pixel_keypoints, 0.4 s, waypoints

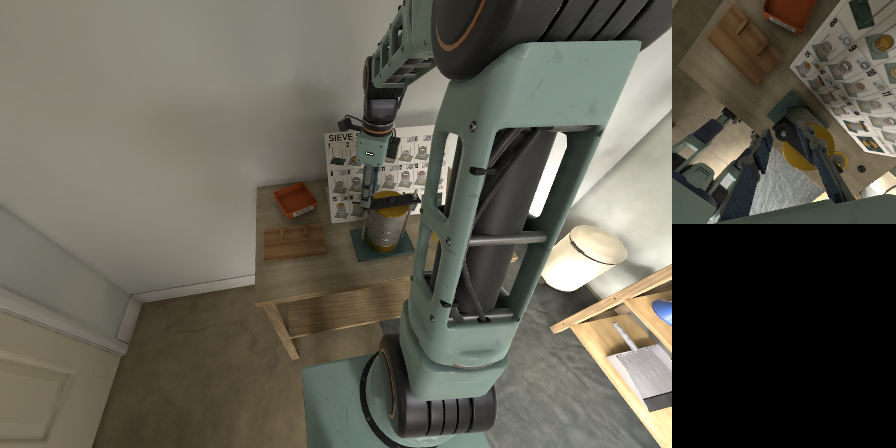R 85 -80 666, 0 65 76, 35 -71 61, 43. Base. Head -10 50. Camera 692, 0 -64 -77

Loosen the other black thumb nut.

R536395500526458517536448483 B500500500
